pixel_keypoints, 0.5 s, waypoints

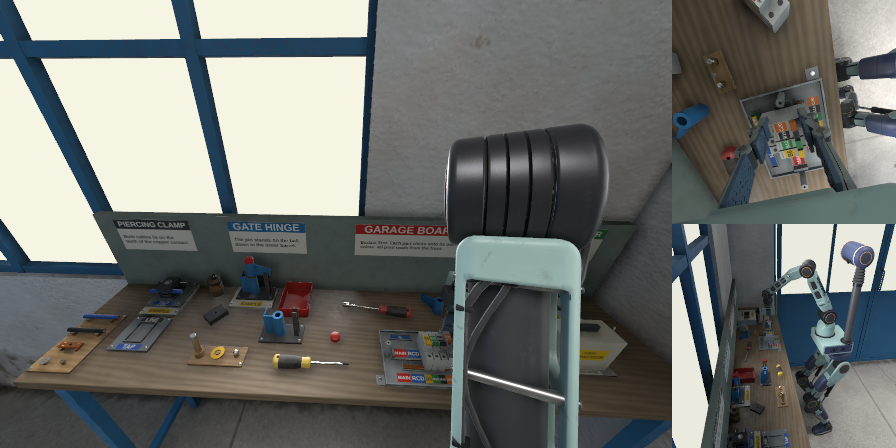R 300 296 627, -1 88 47, -4 47 -88, 44. Base. Camera 1505, 0 -89 -47

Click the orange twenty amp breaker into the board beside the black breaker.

R624621506609658497617684512 B500500500
